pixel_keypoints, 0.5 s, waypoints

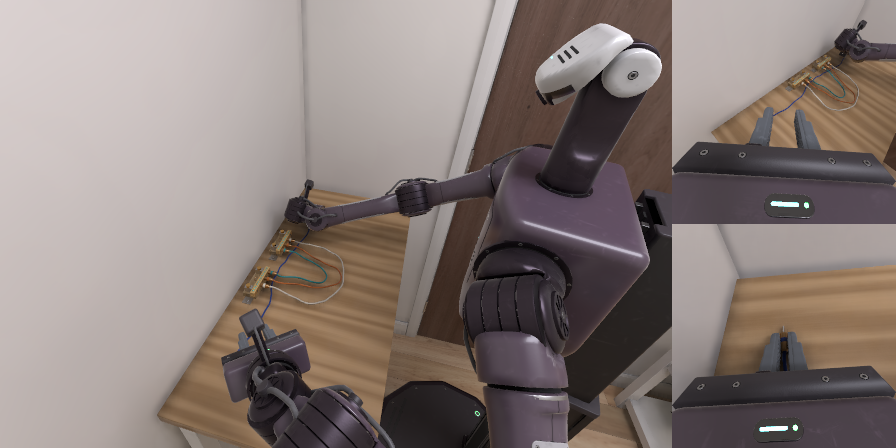R -80 -53 1229, 19 -6 98, 97 17 -18, 10. L -135 187 557, -39 -9 92, 90 -25 36, 28. Base. Camera 730, 3 -79 -61

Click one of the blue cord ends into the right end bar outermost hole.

R485467461487466465492467468 L434718500
